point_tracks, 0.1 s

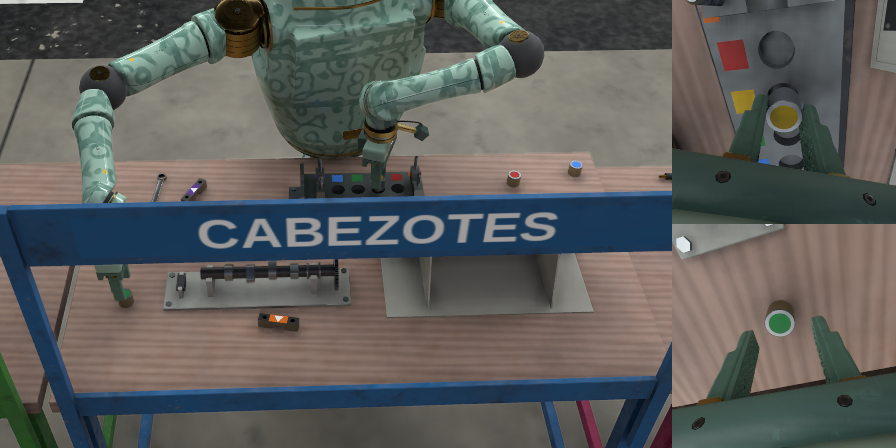R -424 118 1714, -1 70 71, 1 71 -70, 48. L 92 -100 1879, -1 71 71, -30 68 -67, 29. Base. Camera 1359, 1 -71 -70
0: (110.1, 241.0, 1.629)
1: (123.5, 269.8, 1.738)
2: (117.9, 295.8, 1.691)
10: (379.7, 133.8, 1.794)
11: (374.4, 184.1, 1.863)
12: (380.3, 169.7, 1.896)
base: (0.000, 0.000, 0.000)

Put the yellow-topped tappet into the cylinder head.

0: (110.2, 240.9, 1.629)
1: (123.6, 269.7, 1.738)
2: (118.0, 295.7, 1.691)
10: (379.6, 134.9, 1.798)
11: (374.6, 184.5, 1.868)
12: (380.1, 171.4, 1.898)
